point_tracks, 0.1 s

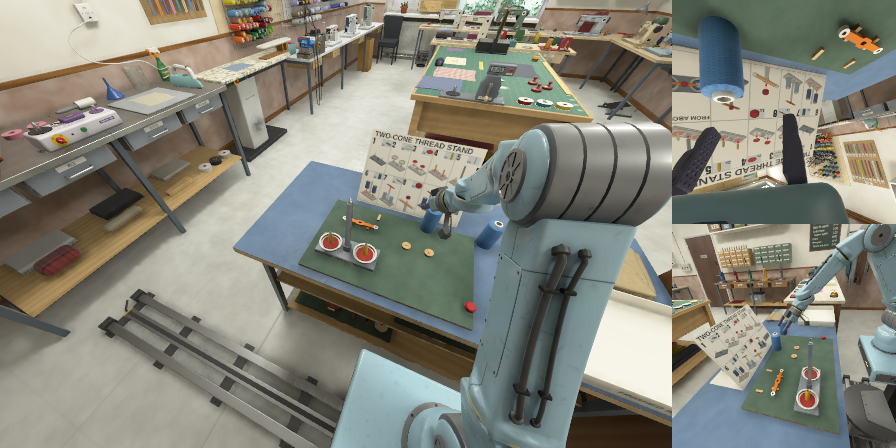R 290 -56 719, -19 7 98, -96 19 -20, 72. Base. Head 23 48. Camera 675, 0 -67 -74
0: (451.7, 198.9, 0.602)
1: (437.7, 202.9, 0.729)
2: (412.7, 208.0, 0.710)
base: (0.000, 0.000, 0.000)
head: (0.404, 0.833)

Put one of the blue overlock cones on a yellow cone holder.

0: (453.4, 201.3, 0.622)
1: (443.9, 206.5, 0.746)
2: (417.8, 209.5, 0.736)
